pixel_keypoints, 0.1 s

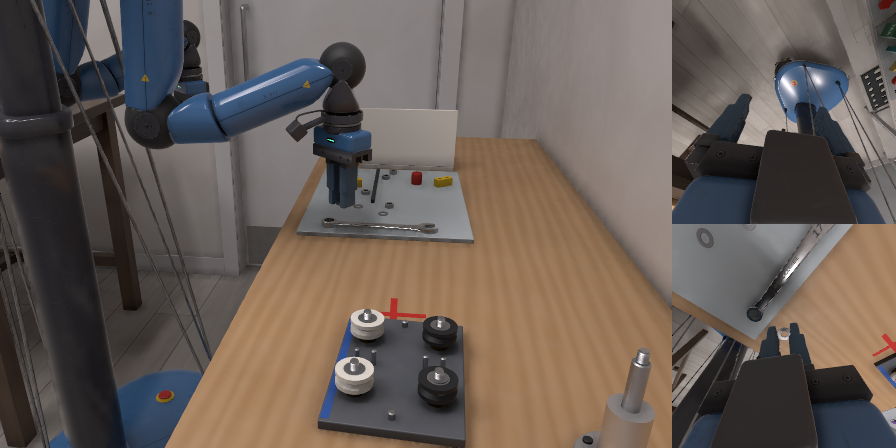R 10 -46 1009, 0 92 39, 69 29 -67, 18. L -361 -240 1461, 0 92 38, 58 31 -75, 94. Base. Camera 427, 0 -92 -38

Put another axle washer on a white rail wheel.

R513373441505476442519484444 L353285500367364500349351500 B500500500
